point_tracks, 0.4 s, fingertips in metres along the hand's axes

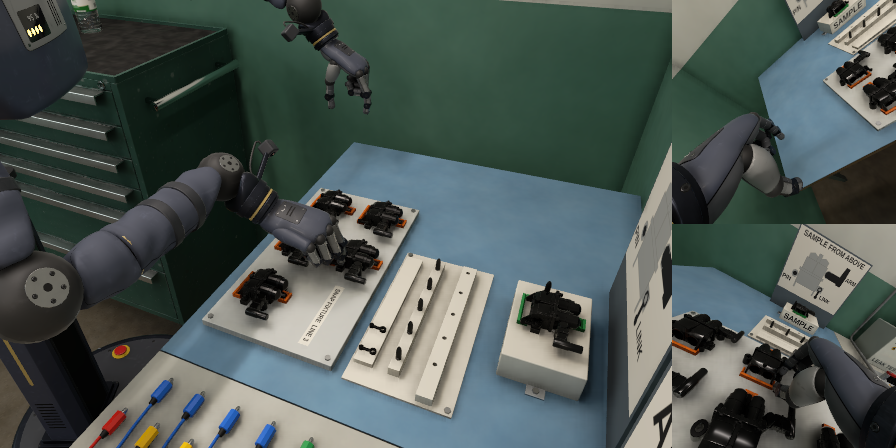R -8 56 827, 36 70 62, 86 1 -52, 5, tips 15 34 125, 16 63 126, 7 44 68, -10 41 61, -21 40 55. L 28 -260 1093, 3 81 58, -91 -22 34, 45, tips 15 -6 124, 15 -87 125, 6 -44 74, -10 -40 66, -22 -39 60. Base. Camera 552, -2 -81 -59
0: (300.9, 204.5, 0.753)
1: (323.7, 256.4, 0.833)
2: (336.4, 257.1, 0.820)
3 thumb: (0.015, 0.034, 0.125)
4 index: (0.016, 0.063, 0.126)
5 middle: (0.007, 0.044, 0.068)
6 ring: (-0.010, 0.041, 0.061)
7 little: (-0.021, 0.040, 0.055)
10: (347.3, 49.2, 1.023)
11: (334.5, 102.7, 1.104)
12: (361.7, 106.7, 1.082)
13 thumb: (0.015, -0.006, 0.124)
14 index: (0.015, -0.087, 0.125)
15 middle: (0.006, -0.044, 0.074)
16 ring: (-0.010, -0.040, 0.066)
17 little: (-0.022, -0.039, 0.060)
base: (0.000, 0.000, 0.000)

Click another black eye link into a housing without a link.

0: (308.6, 208.4, 0.751)
1: (325.0, 259.1, 0.835)
2: (335.5, 260.7, 0.826)
3 thumb: (0.015, 0.038, 0.123)
4 index: (0.016, 0.057, 0.124)
5 middle: (0.007, 0.044, 0.069)
10: (347.5, 49.3, 1.023)
11: (334.7, 102.8, 1.105)
12: (361.8, 106.9, 1.082)
14 index: (0.015, -0.087, 0.126)
16 ring: (-0.010, -0.041, 0.065)
17 little: (-0.021, -0.039, 0.060)
